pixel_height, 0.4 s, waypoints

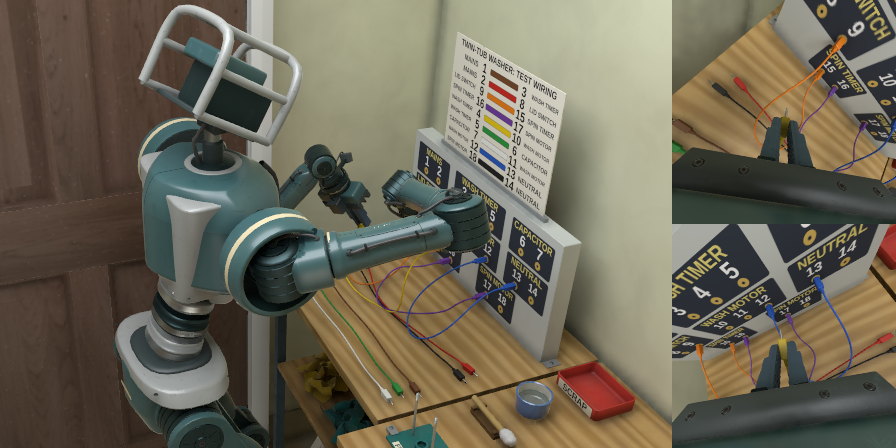R 278 949 1608, 54 78 32, 24 22 -94, 11. L 111 1015 1811, 51 83 22, 74 -29 -61, 11. Base. Camera 1149, 2 49 87, 100 -5 0

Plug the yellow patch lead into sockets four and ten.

R446216228491482512489 L385220144498522498489 B500500500
